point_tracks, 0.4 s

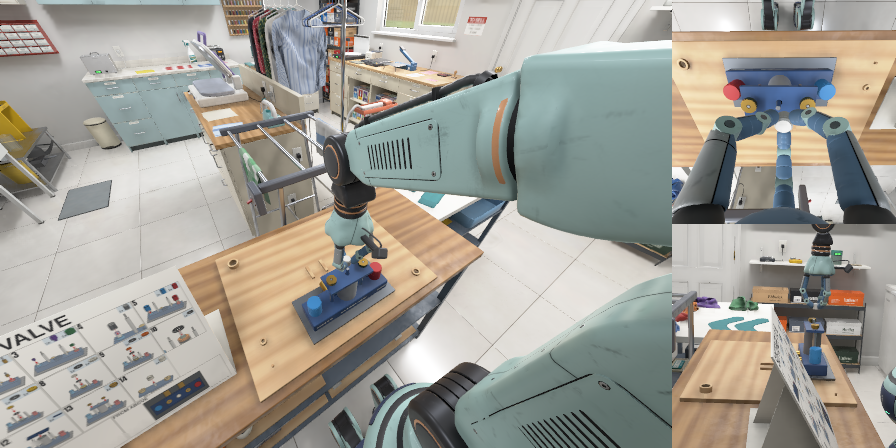R 25 80 511, -1 72 69, -100 3 -4, 16, tips 0 -15 146, 13 8 146, -15 9 146. Base. Camera 634, 0 -72 -69
0: (348.5, 219.7, 0.427)
1: (353.8, 257.9, 0.511)
2: (338.2, 258.4, 0.510)
3: (0.000, -0.015, 0.146)
4: (0.013, 0.008, 0.146)
5: (-0.015, 0.009, 0.146)
base: (0.000, 0.000, 0.000)

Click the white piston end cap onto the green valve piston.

0: (350.4, 227.7, 0.451)
1: (352.4, 262.9, 0.535)
2: (343.6, 263.2, 0.534)
3: (0.000, 0.000, 0.138)
4: (-0.006, -0.004, 0.134)
5: (0.004, -0.002, 0.134)
